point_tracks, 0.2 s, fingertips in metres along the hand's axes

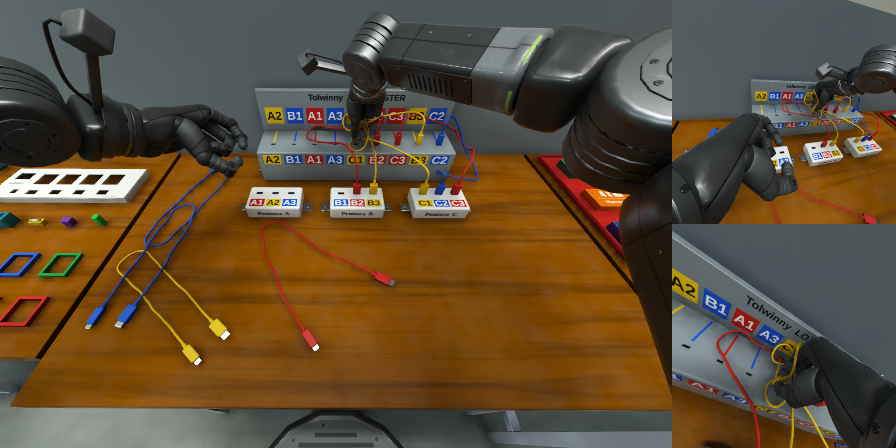R 44 -215 576, -3 59 80, 11 -80 59, 0, tips 15 37 124, 17 56 125, 6 45 63, -10 43 56, -22 41 51. L -140 -103 389, 71 42 57, 6 77 -64, 15, tips 17 -26 107, 17 -69 107, 6 -44 74, -10 -40 66, -21 -39 59. Base. Head 0 36. Camera 422, 0 -64 -77
0: (360.0, 74.8, 0.479)
1: (353.9, 132.9, 0.570)
2: (354.5, 127.9, 0.582)
3 thumb: (0.015, 0.037, 0.124)
4 index: (0.017, 0.056, 0.125)
5 middle: (0.006, 0.045, 0.063)
6 ring: (-0.010, 0.043, 0.056)
7 little: (-0.022, 0.041, 0.051)
10: (160.8, 104.5, 0.321)
11: (243.6, 164.1, 0.378)
12: (247.4, 150.7, 0.401)
13 thumb: (0.017, -0.026, 0.107)
14 index: (0.017, -0.069, 0.107)
15 middle: (0.006, -0.044, 0.074)
16 ring: (-0.010, -0.040, 0.066)
17 little: (-0.021, -0.039, 0.059)
base: (0.000, 0.000, 0.000)
head: (0.000, 0.627)

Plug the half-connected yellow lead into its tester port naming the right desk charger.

0: (362.5, 76.1, 0.481)
1: (355.9, 133.8, 0.572)
2: (356.4, 128.8, 0.583)
3 thumb: (0.016, 0.048, 0.120)
4 index: (0.018, 0.043, 0.120)
7 little: (-0.021, 0.041, 0.051)
10: (161.2, 104.4, 0.321)
11: (243.8, 164.2, 0.378)
12: (247.7, 150.7, 0.401)
17 little: (-0.021, -0.039, 0.060)
head: (-0.003, 0.627)
